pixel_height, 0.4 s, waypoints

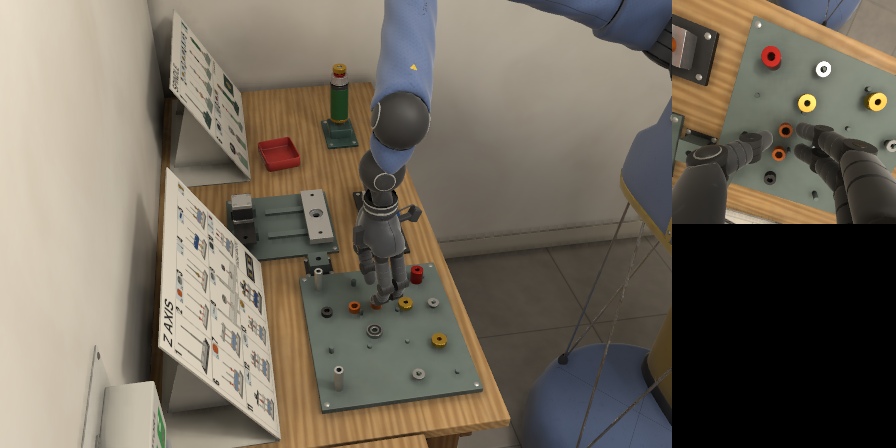R 77 922 923, 1 100 -1, 44 -1 -90, 28, tips 0 -26 177, 15 24 178, -15 24 178. Base. Camera 976, 0 64 77, 100 0 0

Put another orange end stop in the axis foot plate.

R374296022500500500501t500499500i500500500m500500500 B500500500
